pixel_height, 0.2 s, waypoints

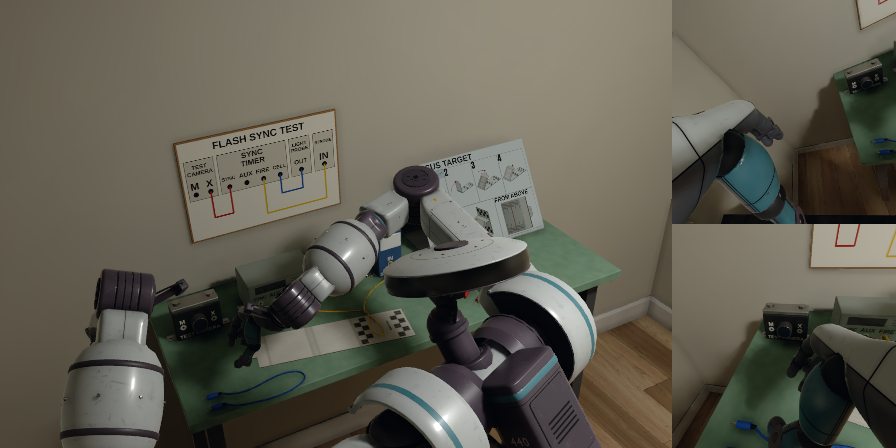R -301 1065 1243, -50 85 -20, -33 3 94, 40, tips 22 17 145, 22 100 147, 9 55 93. L -436 836 959, 0 100 0, 72 0 -69, 119, tips 22 14 152, 30 -130 154, 6 -130 154. Base. Camera 1162, -3 50 86, 100 6 0

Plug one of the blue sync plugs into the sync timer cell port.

R229364069502492504501t500500500i500500500m500500500 L127362325500500500500 B500500500
